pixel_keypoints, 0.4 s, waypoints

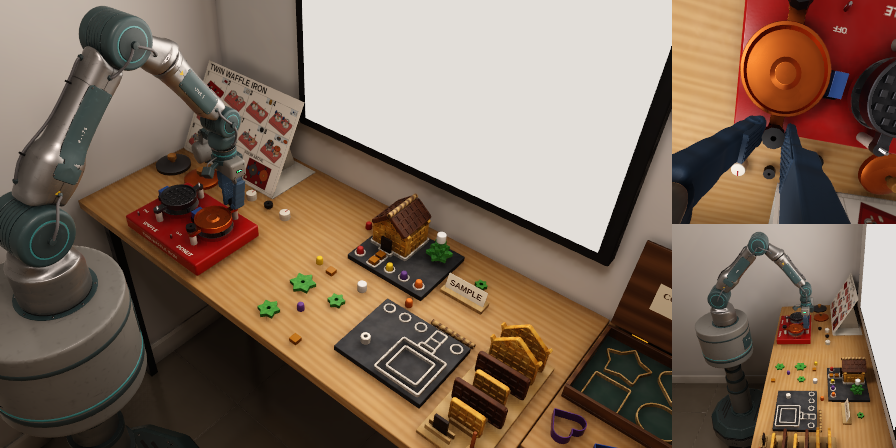R -289 -66 1720, -1 78 63, -68 -47 57, 24. Base. Camera 1139, 0 -77 -63

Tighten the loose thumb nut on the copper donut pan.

R395406503397466503400456502 B500500500
